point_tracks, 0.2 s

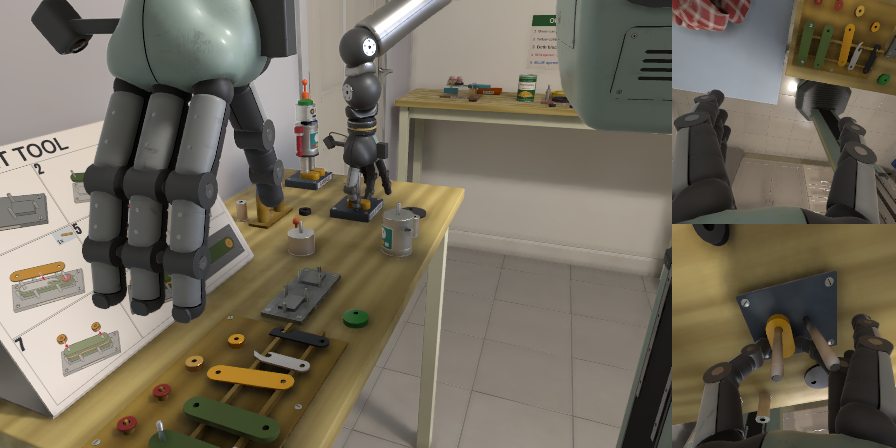R 57 -54 1099, 3 91 42, 52 -37 77, 26, tips 0 -24 145, 23 81 144, 0 19 147, -23 81 144. L -72 1 313, 2 92 39, 30 -38 88, 126, tips 0 76 145, 23 -74 147, 0 -74 147, -23 -74 147. Base. Camera 1269, -1 -92 -39
0: (361.0, 144.6, 1.049)
1: (356.1, 201.8, 1.082)
2: (366.1, 194.8, 1.117)
3: (0.000, -0.024, 0.145)
4: (0.023, 0.081, 0.144)
5: (0.000, 0.019, 0.147)
6: (-0.023, 0.081, 0.144)
10: (195.3, 14.7, 0.266)
11: (268.0, 186.6, 0.377)
12: (146.2, 280.3, 0.249)
13: (0.000, 0.076, 0.145)
14: (0.023, -0.074, 0.147)
15: (0.000, -0.074, 0.147)
16: (-0.023, -0.074, 0.147)
base: (0.000, 0.000, 0.000)

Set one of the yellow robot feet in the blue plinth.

0: (361.0, 144.3, 1.048)
1: (355.9, 201.6, 1.081)
2: (366.3, 194.4, 1.117)
5: (0.000, 0.020, 0.147)
10: (195.3, 14.6, 0.266)
11: (268.1, 186.5, 0.377)
12: (146.3, 280.2, 0.249)
